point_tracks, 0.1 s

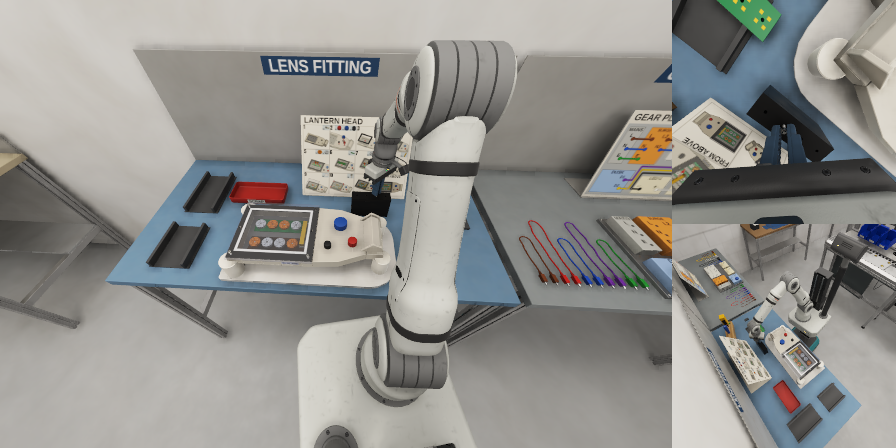R 144 -117 793, -1 63 78, -74 52 -42, 8. Base. Head -8 51. Camera 641, 0 -63 -78
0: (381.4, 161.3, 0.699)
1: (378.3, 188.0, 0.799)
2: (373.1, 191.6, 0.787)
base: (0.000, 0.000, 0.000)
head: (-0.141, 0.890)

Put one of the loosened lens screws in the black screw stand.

0: (381.4, 161.7, 0.700)
1: (377.5, 188.8, 0.798)
2: (373.7, 191.4, 0.790)
